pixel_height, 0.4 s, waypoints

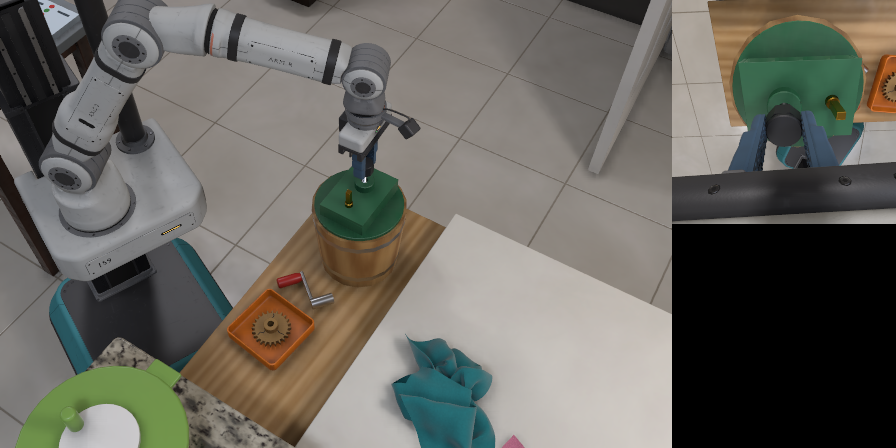R 31 1038 915, 0 100 0, -50 0 -87, 30. Camera 1306, -2 80 60, 100 2 0

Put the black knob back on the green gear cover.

R364166262500500500470
